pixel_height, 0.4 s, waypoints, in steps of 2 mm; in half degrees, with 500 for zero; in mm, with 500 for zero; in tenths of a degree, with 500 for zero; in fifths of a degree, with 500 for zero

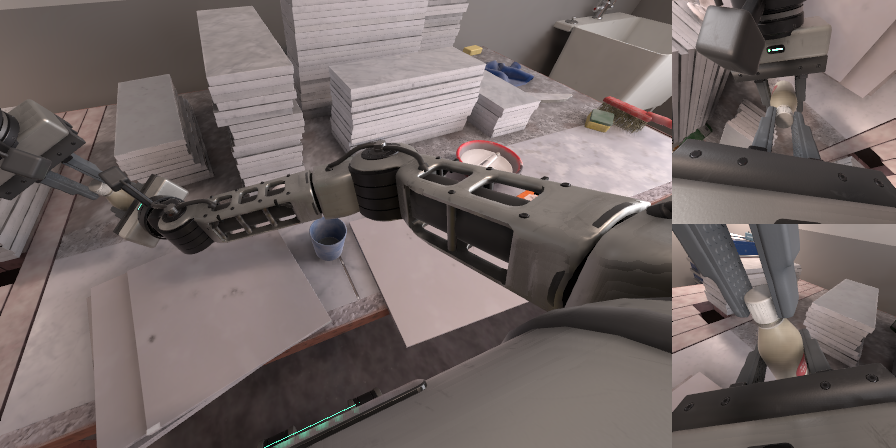R -388 346 332, -83 23 50, 40 -37 84, 41. L -378 278 298, 6 93 37, -69 31 -66, 21. Base. Head -21 52. Camera 1311, 0 78 62, 100 0 0

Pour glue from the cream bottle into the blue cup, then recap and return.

R127198482500501500537 L095184516500499499479 B500500500
